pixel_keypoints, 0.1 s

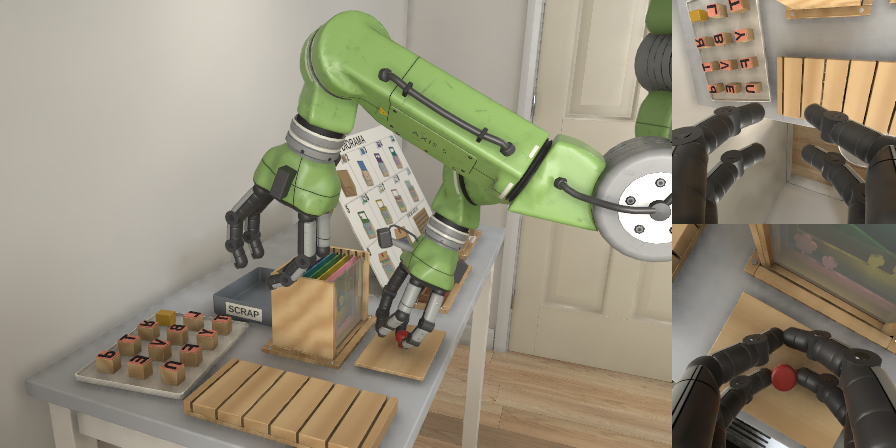R 86 156 829, -43 88 21, -13 -29 95, 0, tips 18 -6 146, 18 7 146, -18 17 147, -18 -17 146. L -81 46 663, -36 83 41, 84 49 -24, 30, tips 19 23 146, 18 -23 147, -18 -23 146, -18 23 146. Base. Camera 427, 1 -96 -29

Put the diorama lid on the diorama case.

R594543497t500502499i500497498m500494498r500505498 Li500500500m500499500r500500500 B500500500
